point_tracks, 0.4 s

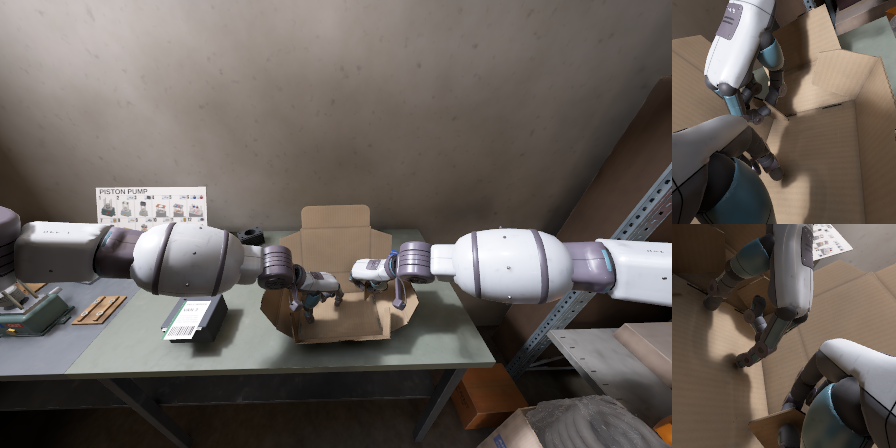R 99 208 737, 9 64 76, -86 -34 38, 0, tips 23 46 132, 28 64 135, 9 57 77. L -37 262 699, 0 84 54, -81 31 -49, 50, tips 24 -10 154, 22 -107 155, 9 -54 91. Base. Head 0 33. Camera 622, 0 -84 -54
0: (366.2, 269.2, 0.646)
1: (368.3, 288.4, 0.734)
2: (362.7, 285.7, 0.741)
3: (0.023, 0.046, 0.132)
4: (0.028, 0.064, 0.135)
5: (0.009, 0.057, 0.077)
10: (322.0, 280.8, 0.634)
11: (313.4, 313.9, 0.682)
12: (332.4, 302.6, 0.716)
13: (0.024, -0.010, 0.154)
14: (0.022, -0.107, 0.155)
15: (0.009, -0.054, 0.091)
base: (0.000, 0.000, 0.000)
head: (-0.001, 0.575)

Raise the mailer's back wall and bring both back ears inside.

0: (366.7, 267.6, 0.668)
1: (368.8, 286.7, 0.755)
2: (363.4, 284.0, 0.763)
3: (0.026, 0.061, 0.126)
4: (0.031, 0.050, 0.126)
5: (0.009, 0.055, 0.079)
10: (322.0, 278.1, 0.654)
11: (318.7, 307.5, 0.710)
12: (326.8, 302.9, 0.725)
13: (0.022, -0.033, 0.151)
14: (0.024, -0.083, 0.153)
15: (0.009, -0.054, 0.085)
